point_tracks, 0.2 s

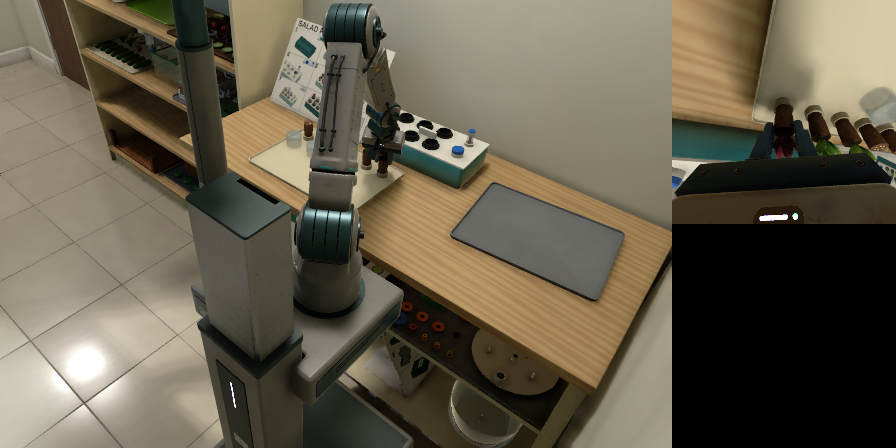R 139 -190 1507, 9 44 89, -95 -22 20, 28. Base. Camera 906, 4 -75 -66
0: (382.4, 133.4, 1.400)
1: (390.8, 159.5, 1.502)
2: (374.6, 156.3, 1.512)
base: (0.000, 0.000, 0.000)

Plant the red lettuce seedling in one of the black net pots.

0: (385.0, 119.6, 1.383)
1: (392.2, 146.7, 1.486)
2: (377.9, 143.9, 1.495)
